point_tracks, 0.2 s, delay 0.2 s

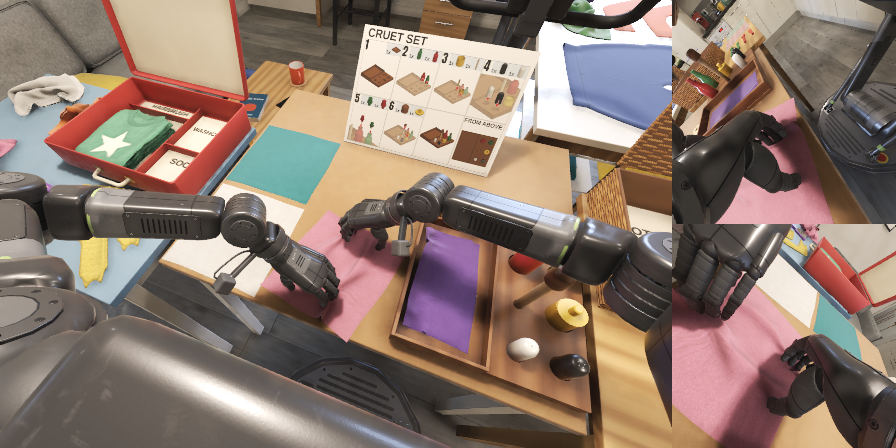R 64 40 683, 2 55 84, -92 -31 23, 60, tips 15 9 124, 21 84 125, 4 85 125, -12 85 122, -28 87 110. L -60 145 610, -1 54 84, -92 -33 20, 60, tips 15 -9 125, 21 -84 125, 4 -85 125, -13 -85 122, -28 -87 109. Base. Head 20 54. Camera 608, -1 -55 -83
0: (365.6, 210.0, 0.583)
1: (378.6, 245.6, 0.674)
2: (346.3, 234.5, 0.692)
3: (0.015, 0.009, 0.124)
4: (0.021, 0.084, 0.125)
5: (0.004, 0.085, 0.125)
6: (-0.012, 0.085, 0.122)
7: (-0.028, 0.087, 0.110)
10: (301.5, 268.5, 0.509)
11: (289.4, 285.0, 0.618)
12: (324.0, 299.4, 0.602)
13: (0.015, -0.009, 0.125)
14: (0.021, -0.084, 0.125)
15: (0.004, -0.085, 0.125)
16: (-0.013, -0.085, 0.122)
17: (-0.028, -0.087, 0.109)
base: (0.000, 0.000, 0.000)
head: (0.351, 0.948)

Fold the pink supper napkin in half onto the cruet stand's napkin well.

0: (365.1, 211.0, 0.586)
1: (379.2, 246.7, 0.676)
2: (346.1, 235.6, 0.696)
5: (0.004, 0.090, 0.126)
10: (301.0, 269.5, 0.514)
11: (289.1, 285.7, 0.623)
12: (323.3, 300.0, 0.607)
15: (0.005, -0.084, 0.125)
head: (0.348, 0.948)
